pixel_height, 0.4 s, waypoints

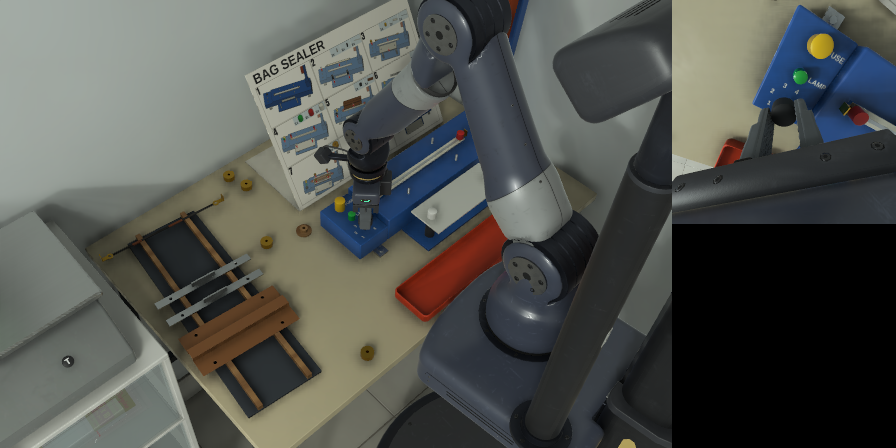R 51 1100 950, 0 100 0, 6 0 100, 26. Base. Camera 1185, 0 76 65, 100 0 0

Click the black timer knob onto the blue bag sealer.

R364217080500500500474
